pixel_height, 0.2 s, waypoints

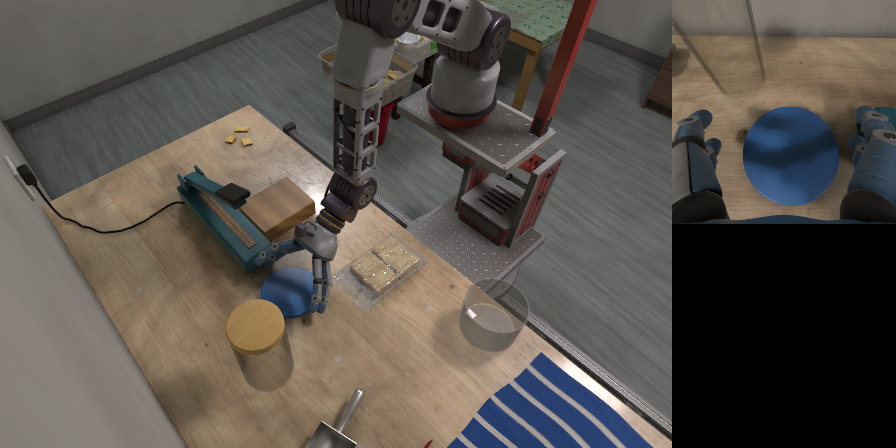R -129 859 562, -57 58 -58, -72 0 70, 126, tips 18 -85 140, 18 84 140, -18 84 140, -18 -84 140. Camera 910, -2 76 65, 100 3 0

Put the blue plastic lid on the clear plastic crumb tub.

R287284047t500500500i500500500m500500500r500500500
